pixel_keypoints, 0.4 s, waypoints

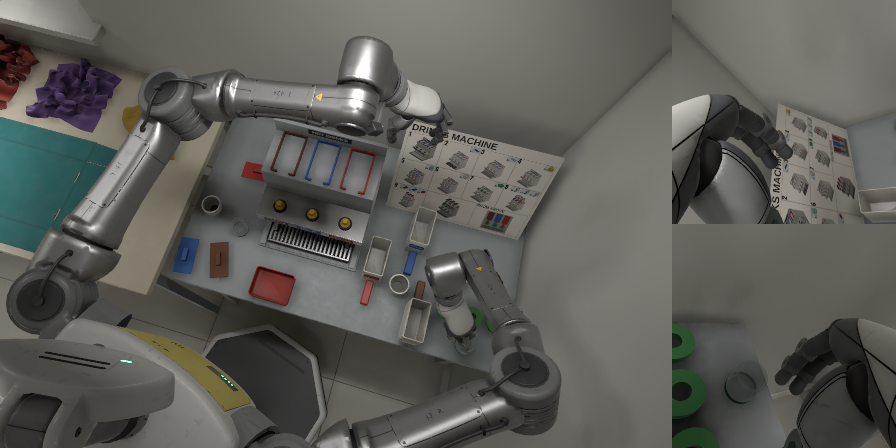R 307 258 1126, 0 33 94, 46 84 -29, 62, tips 12 12 134, 26 90 136, 7 90 135, -11 43 71. L 156 -173 857, 1 33 94, -99 11 -3, 67, tips 12 -9 134, 26 -92 136, 7 -93 135, -11 -44 71. Base. Camera 1271, 0 -33 -94

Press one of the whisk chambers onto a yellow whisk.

R648668506625651507643697504t500499500i500500500r500500500 L588316500556373500597367500t500500500i500500500m500500500r500500500 B500500500
